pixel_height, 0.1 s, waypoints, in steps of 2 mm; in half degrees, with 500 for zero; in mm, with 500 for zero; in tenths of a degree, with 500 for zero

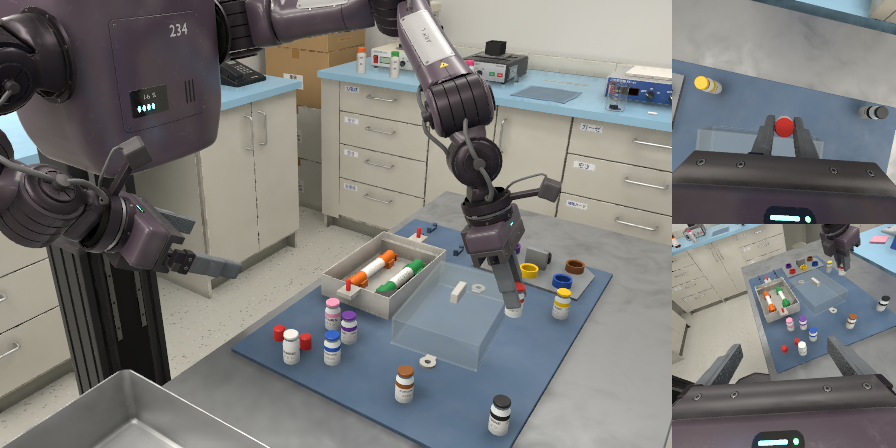R -162 348 671, 64 51 58, 62 11 -78, 110. L 259 462 741, 34 92 -18, -47 0 -88, 23. Base. Camera 1420, 0 43 90, 100 0 0

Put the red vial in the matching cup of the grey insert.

R204245536500500500500 L506246479500485500496 B499500500
